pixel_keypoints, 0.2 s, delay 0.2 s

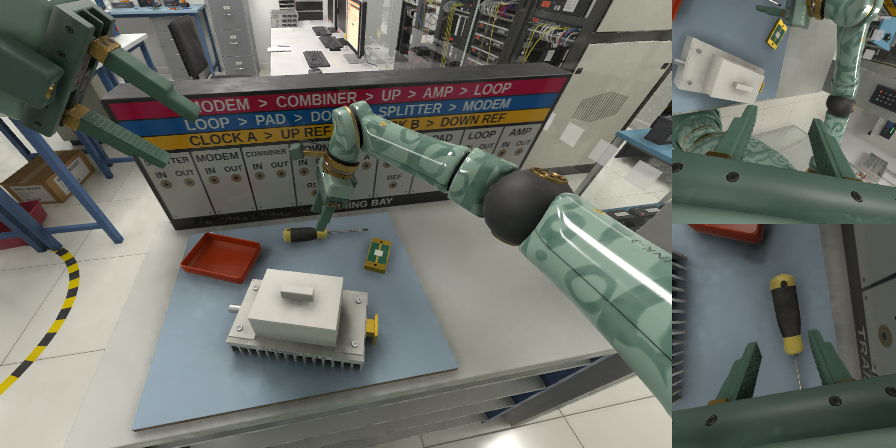R -38 -16 602, -33 73 59, -20 -67 71, 52. L -169 -92 277, 70 44 57, 70 -58 -41, 56. Base. Head -7 44. Camera 491, 0 -72 -70

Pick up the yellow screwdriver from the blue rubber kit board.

R499425528484507527479476524 L173218498 B500500500
